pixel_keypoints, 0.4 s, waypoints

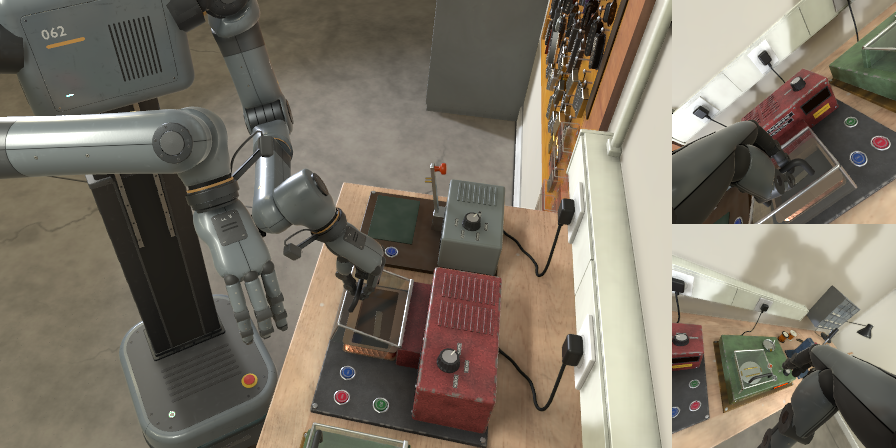R -107 92 829, 1 71 71, 45 63 -64, 96, tips 17 -13 122, 29 106 123, 6 107 125, -18 107 121. L 41 119 1123, -2 70 71, -98 -17 14, 0, tips 17 -39 123, 24 -53 125, 6 -44 67, -13 -41 60. Camera 1008, -1 -70 -71

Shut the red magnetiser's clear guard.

R408506500403558500435648500 L506536519511603514521604512t499496498i499506498m500500500r500499499
